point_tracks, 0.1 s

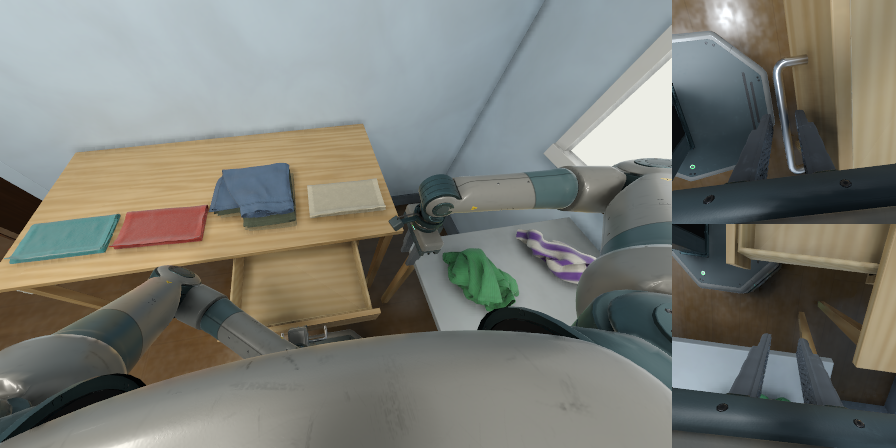R 217 95 677, 1 59 80, -13 -80 59, 34. L -99 378 716, -4 28 96, -15 -95 27, 30. Base. Head -9 57. Camera 1524, 0 -54 -84
0: (418.5, 232.1, 0.581)
1: (409.8, 262.4, 0.661)
2: (404.1, 246.7, 0.693)
10: (300.3, 351.3, 0.601)
11: (303.3, 332.8, 0.723)
12: (305.1, 349.8, 0.709)
base: (0.000, 0.000, 0.000)
head: (-0.151, 1.001)

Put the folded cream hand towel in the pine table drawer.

10: (298.3, 351.3, 0.567)
11: (302.4, 335.6, 0.687)
12: (304.1, 353.9, 0.670)
